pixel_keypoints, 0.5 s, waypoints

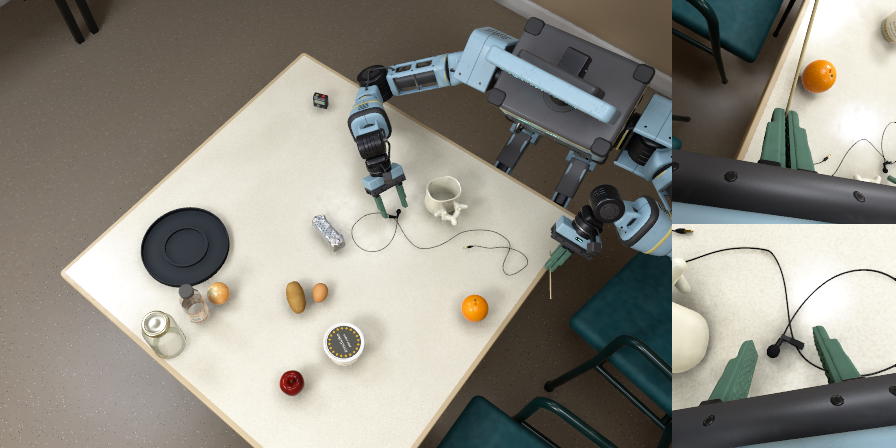R 168 -45 1909, 34 84 42, -86 46 -23, 58. L 534 103 1638, -44 72 54, -85 -52 -1, 1. Base. Camera 1680, -3 -49 -87

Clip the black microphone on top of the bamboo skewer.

R545428510 L743509500710558500715562500 B500500500
